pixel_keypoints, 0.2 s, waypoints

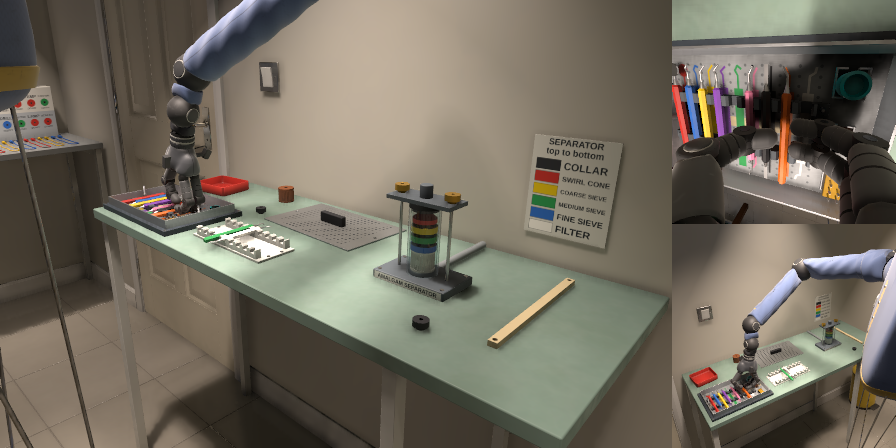R -413 -45 1362, -17 86 48, 69 45 -57, 13, tips 0 -19 158, 15 16 160, -15 16 160. Base. Camera 1267, 0 -95 -32

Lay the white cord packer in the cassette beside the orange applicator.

R346398491342457489347463493t500501501i500500500m500499500 B500500500
